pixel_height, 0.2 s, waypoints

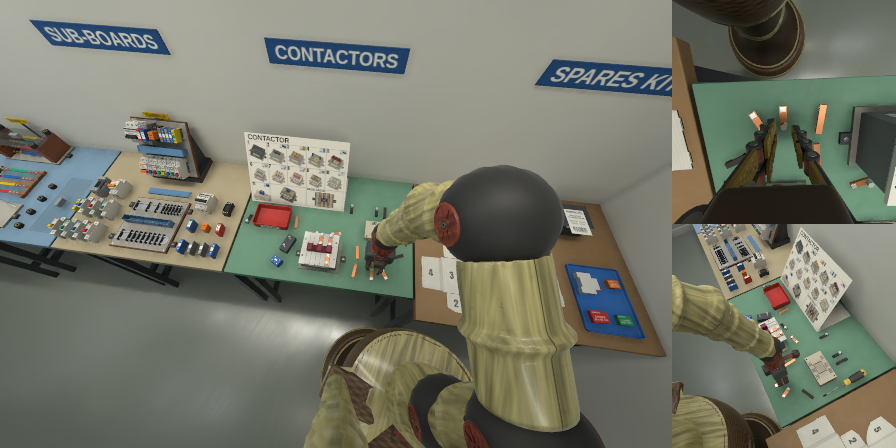R 142 881 289, 0 100 0, -99 0 14, 24. Camera 933, 0 88 47, 100 0 0

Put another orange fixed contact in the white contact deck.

R372267041
